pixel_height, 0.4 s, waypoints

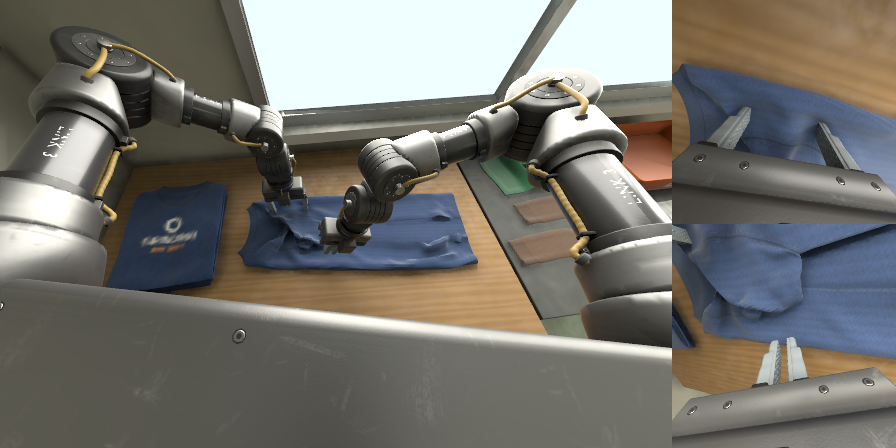R -14 544 235, -35 93 -3, 93 36 12, 10. L -148 600 402, 0 100 0, 99 0 12, 90. Base. Head 6 60. Camera 619, 0 87 50, 100 0 0

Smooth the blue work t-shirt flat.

R303251066498500509490 L289207018500500500500 B500500500 E499500
